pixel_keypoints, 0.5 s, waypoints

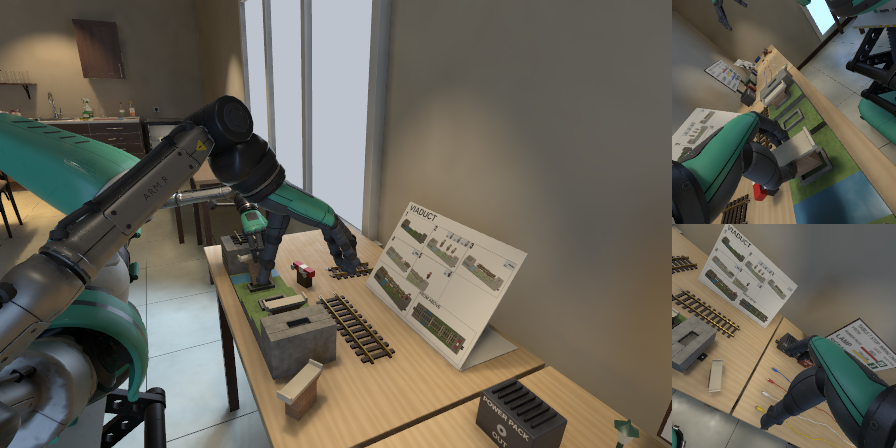R -44 61 520, -2 94 35, 90 -13 41, 96, tips 15 -12 123, 21 106 124, 4 106 125, -13 107 122, -28 104 102. L -240 97 1116, 15 97 20, -42 -12 90, 27, tips 15 -24 124, 24 -66 126, 6 -66 125, -10 -42 56, -22 -42 50. Base. Camera 594, 2 -94 -35

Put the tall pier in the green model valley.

R467439500 L411493505417549498420552510t501483496i499509498m500509497r500501501l501501500 B500500500
